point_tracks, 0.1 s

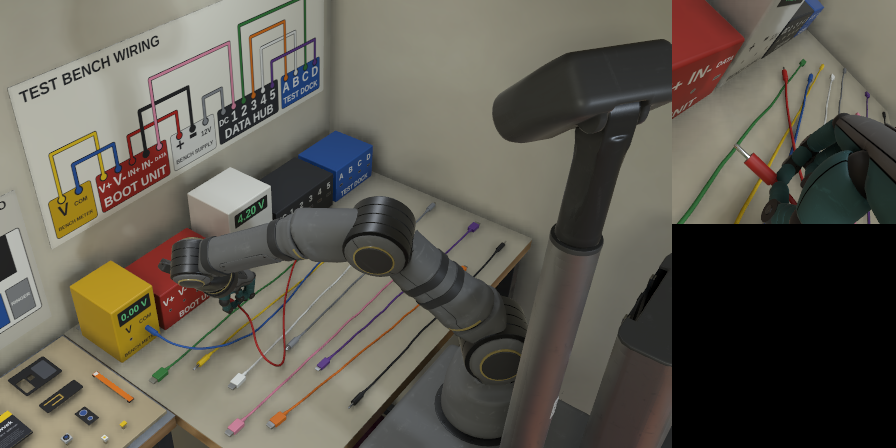R -175 148 1351, -7 76 64, 63 -46 62, 0, tips 14 33 91, 16 44 92, 6 38 54. Base. Camera 995, 2 -80 -61
0: (235.7, 256.4, 1.274)
1: (232.4, 309.0, 1.345)
2: (240.4, 303.1, 1.357)
3: (0.014, 0.033, 0.091)
4: (0.016, 0.044, 0.092)
5: (0.006, 0.038, 0.054)
base: (0.000, 0.000, 0.000)

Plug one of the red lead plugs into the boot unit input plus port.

0: (234.8, 256.6, 1.276)
1: (231.6, 309.1, 1.346)
2: (239.6, 303.1, 1.359)
3: (0.018, 0.052, 0.077)
4: (0.021, 0.025, 0.076)
